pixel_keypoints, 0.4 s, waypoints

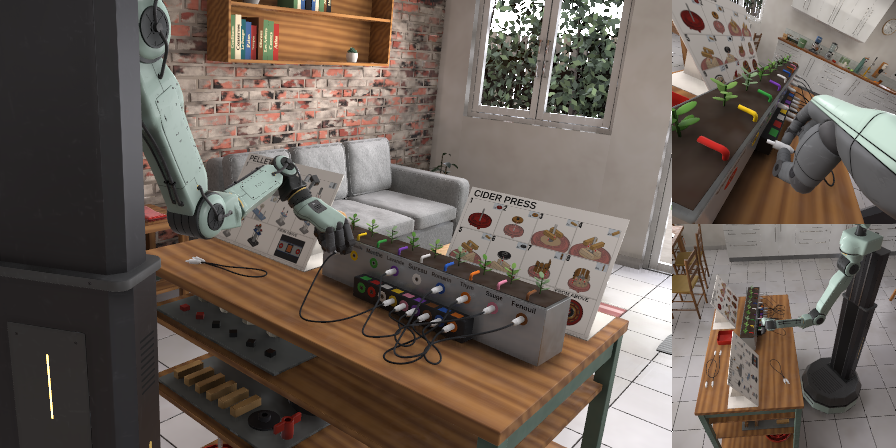R 8 80 1582, 23 91 33, 69 8 -72, 0, tips 22 42 128, 25 67 130, 8 54 76, -14 52 67. Base. Camera 1468, 5 -96 -28

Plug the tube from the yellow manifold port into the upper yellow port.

R496490508504553508511555503t503517491i504484490m500500500r500500500 B500500500
